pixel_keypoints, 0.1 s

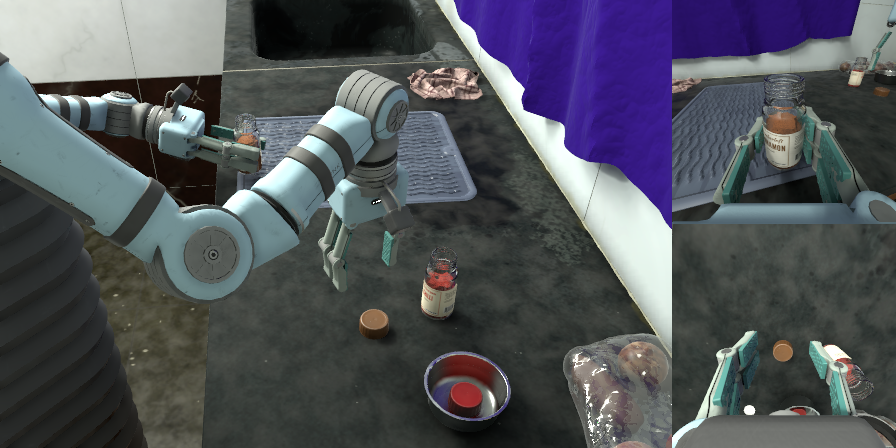R 35 49 841, -1 75 66, 89 -29 34, 66. L -143 -125 1105, 97 26 2, -15 61 -78, 41. Camera 647, 0 -79 -62

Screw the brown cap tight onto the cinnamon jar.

R542464480508595475567562479 L346361500411401503418377497
